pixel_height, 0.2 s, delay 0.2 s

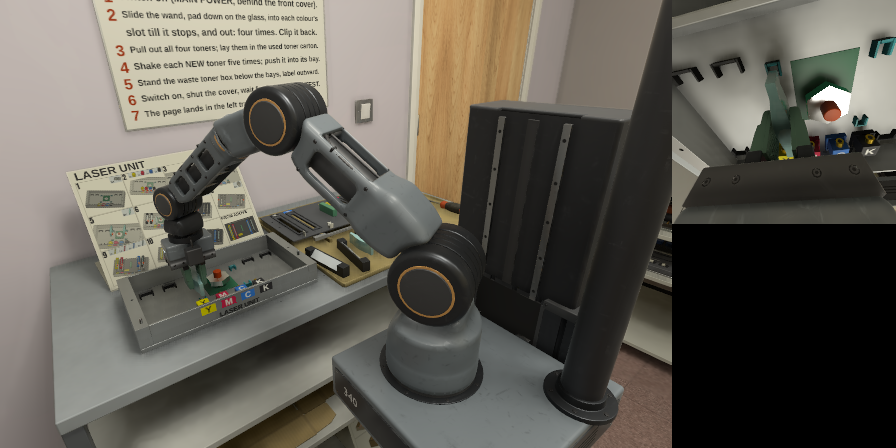R -330 444 728, 0 100 0, 81 0 58, 17. Base. Camera 495, -1 40 91, 100 4 0

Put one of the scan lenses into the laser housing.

R195283038500499500493 B500500500
